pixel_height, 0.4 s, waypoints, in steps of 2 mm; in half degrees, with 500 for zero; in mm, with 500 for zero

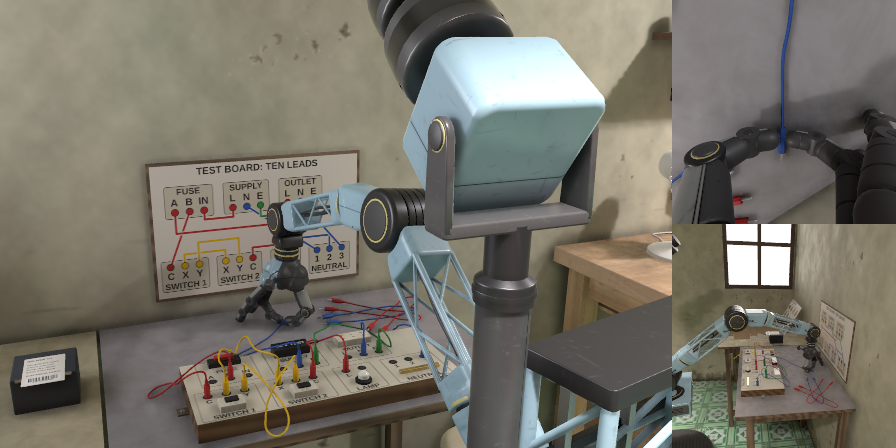R -135 694 1537, -7 100 3, -91 -7 40, 6, tips 0 -17 157, 30 107 170, 0 12 160, -30 110 169. Camera 1519, 0 27 96, 100 0 0

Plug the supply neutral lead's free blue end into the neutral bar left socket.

R282320415500500500494t500503499i500504497m500496498r500504496
